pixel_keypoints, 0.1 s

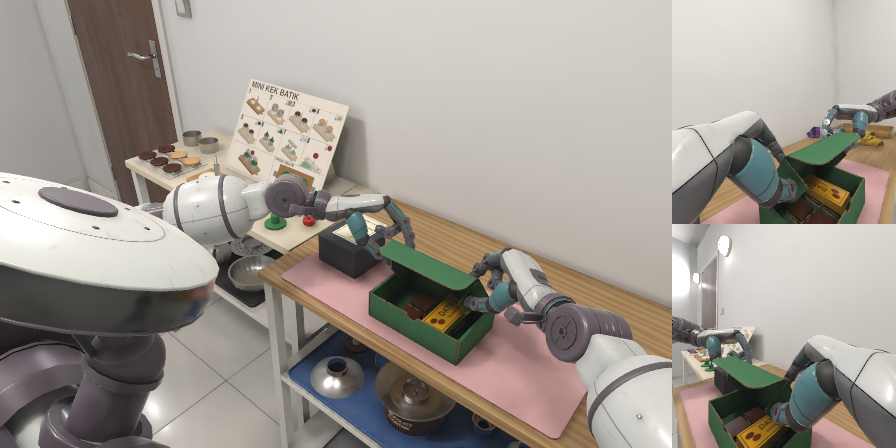R 255 118 937, -45 32 83, 23 -86 46, 16, tips 23 33 153, 23 85 155, 9 55 92. L 125 51 1048, 59 80 4, -81 59 0, 16, tips 23 -33 154, 23 -84 155, 9 -54 93. Base. Camera 750, -1 -85 -53

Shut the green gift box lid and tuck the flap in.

R684592505634626503635603501t499500500i500498500m500500500 L521480507547560504564543505t499501500i500500500m500500500 B500500500
